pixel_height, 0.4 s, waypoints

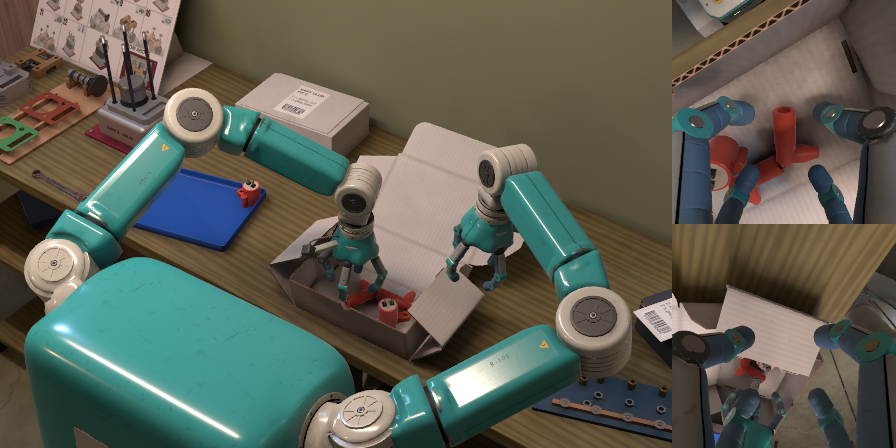R 206 1095 1186, -14 99 9, -85 -8 -52, 60, tips 0 -37 123, 37 0 123, 0 37 123, -37 0 123. L 11 1231 1301, -6 100 3, -95 -6 32, 60, tips 0 37 123, 37 0 123, 0 -37 123, -36 0 123. Base. Camera 1296, -1 64 76, 100 1 0

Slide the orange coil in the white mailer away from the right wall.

R473267201500500500499t500500500i500500500m500499499r500500500 L361278081497552499501t500500500i499500500m500500500r500500500 B500500500
